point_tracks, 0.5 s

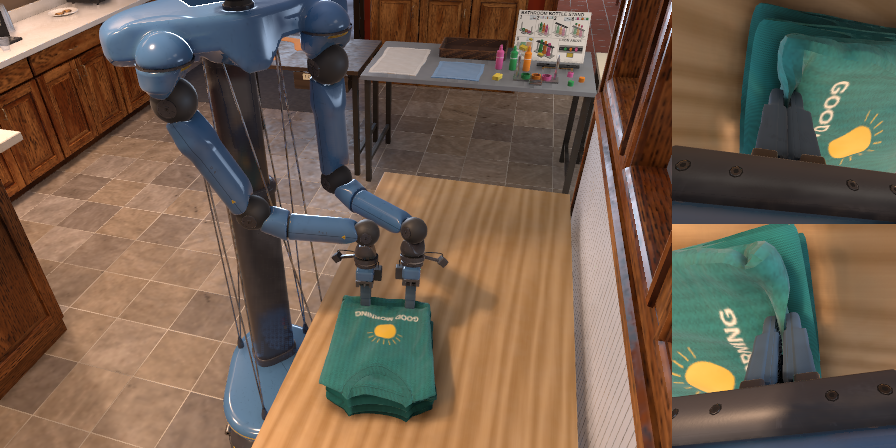R 88 225 1638, 2 90 44, 16 -44 88, 7. L 216 232 1620, -1 96 28, -17 28 -95, 4. Base. Camera 2034, -4 -81 -58
0: (365.1, 264.0, 1.585)
1: (364.3, 301.6, 1.626)
2: (365.4, 296.4, 1.650)
10: (411.1, 263.9, 1.586)
11: (408.8, 304.1, 1.608)
12: (409.2, 300.6, 1.631)
base: (0.000, 0.000, 0.000)

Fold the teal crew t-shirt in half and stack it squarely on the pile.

0: (365.2, 263.7, 1.587)
1: (364.1, 302.3, 1.624)
2: (365.7, 294.6, 1.659)
10: (411.4, 263.3, 1.588)
11: (409.0, 304.4, 1.605)
12: (409.5, 298.9, 1.641)
